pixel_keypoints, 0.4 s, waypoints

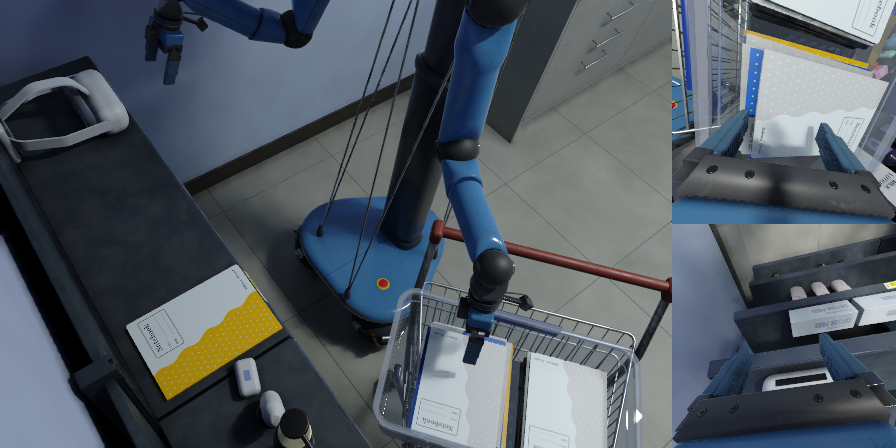R -452 -401 1457, -34 68 65, 59 69 -42, 94. L 302 260 1264, -5 77 64, -23 61 -76, 94. Camera 2095, 6 -56 -83

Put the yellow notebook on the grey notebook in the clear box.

R331203500 L621593444616682453606617453
